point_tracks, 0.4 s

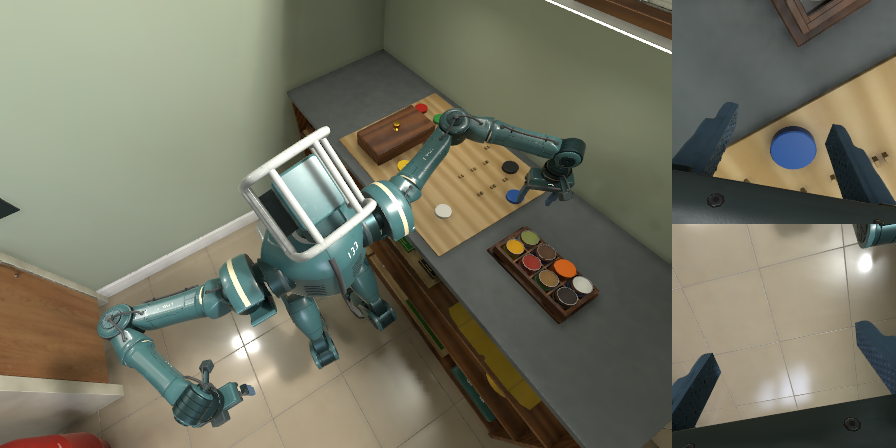R -282 484 812, 8 51 86, 86 -47 20, 110. L 637 -78 971, 11 52 85, -96 -17 23, 72. Base. Camera 947, -10 -51 -86
0: (210.6, 403.3, 0.709)
1: (207.1, 417.6, 0.799)
2: (252.1, 389.2, 0.825)
10: (551.8, 174.2, 0.869)
11: (517.5, 196.7, 0.981)
12: (549.2, 200.9, 0.961)
base: (0.000, 0.000, 0.000)

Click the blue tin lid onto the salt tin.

0: (210.6, 403.3, 0.709)
1: (207.2, 417.6, 0.799)
2: (252.1, 389.3, 0.825)
10: (538.9, 159.9, 0.913)
11: (507.4, 182.9, 1.025)
12: (537.4, 186.7, 1.005)
